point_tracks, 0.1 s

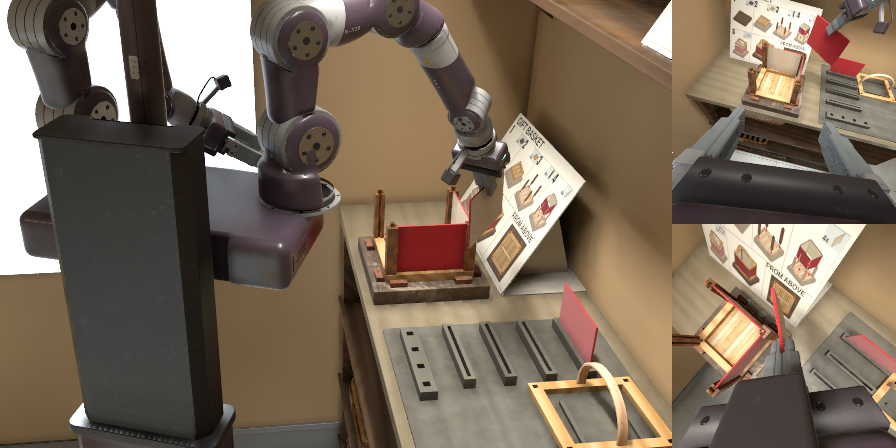R 296 -73 1571, 29 57 77, 83 25 -49, 4. L -148 -140 1581, 82 40 41, 21 45 -87, 94. Base. Camera 1762, 0 -89 -45
0: (477.5, 146.2, 1.478)
1: (481.2, 184.3, 1.577)
2: (492.5, 187.0, 1.565)
10: (205.4, 124.1, 1.532)
11: (263.3, 163.1, 1.531)
12: (255.8, 141.2, 1.630)
base: (0.000, 0.000, 0.000)

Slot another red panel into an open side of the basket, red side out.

0: (456.1, 128.6, 1.522)
1: (467.0, 168.0, 1.615)
2: (475.2, 170.8, 1.603)
10: (205.1, 124.2, 1.532)
11: (263.0, 163.1, 1.531)
12: (255.6, 141.2, 1.630)
